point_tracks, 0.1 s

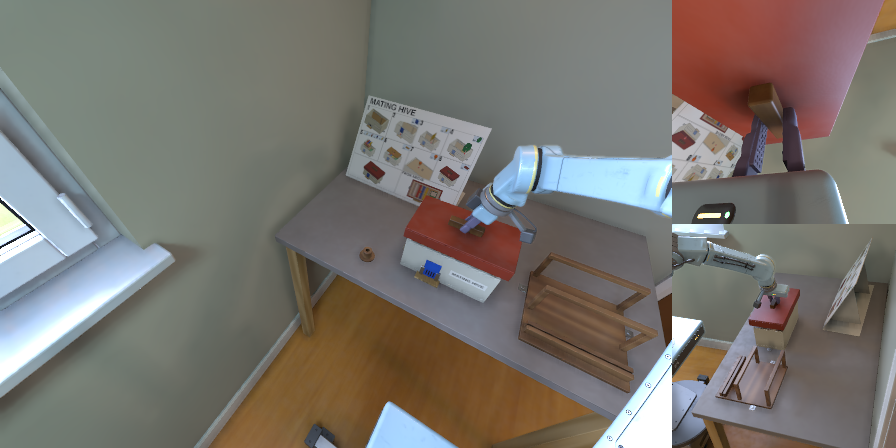R 309 6 660, -26 54 80, -54 60 -58, 18. Base. Camera 641, 0 -70 -72
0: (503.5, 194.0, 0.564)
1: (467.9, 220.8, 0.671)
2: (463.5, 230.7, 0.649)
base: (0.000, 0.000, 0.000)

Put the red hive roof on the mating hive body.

0: (502.8, 194.4, 0.564)
1: (466.9, 222.2, 0.669)
2: (463.5, 229.8, 0.652)
